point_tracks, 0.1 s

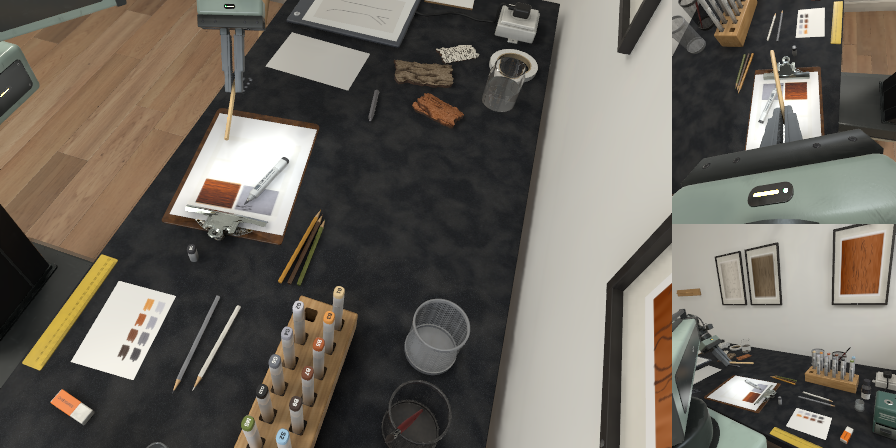R -183 -249 937, -2 97 26, -100 -1 -4, 6. Camera 1534, 3 -58 -81
0: (230.9, 13.3, 0.906)
1: (240.4, 84.7, 0.937)
2: (225.9, 84.5, 0.936)

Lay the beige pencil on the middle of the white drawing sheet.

0: (231.8, 19.5, 0.915)
1: (239.5, 89.9, 0.947)
2: (228.4, 89.7, 0.946)
